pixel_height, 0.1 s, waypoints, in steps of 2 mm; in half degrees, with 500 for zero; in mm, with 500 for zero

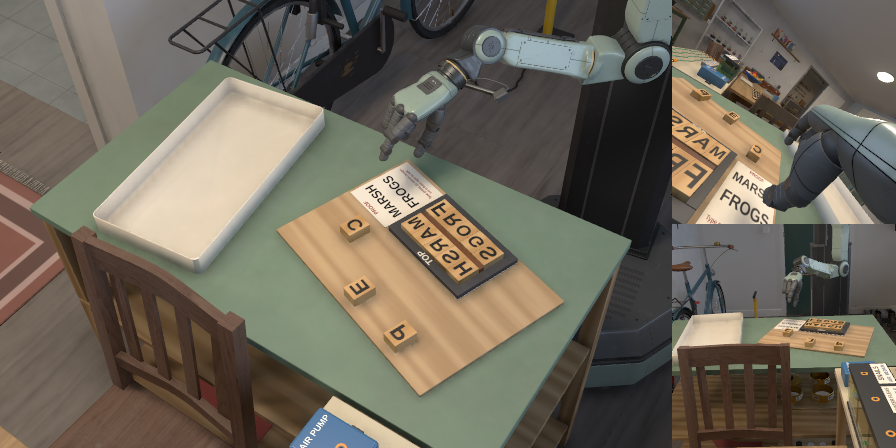R 61 1196 1254, -38 89 -25, -72 -46 -53, 52, tips 19 7 149, 19 105 150, 8 52 89, -13 48 79. Camera 2130, -4 75 67, 100 6 0

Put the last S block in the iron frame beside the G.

R393142471505502508501t500500500i500500500m500500500r500500499
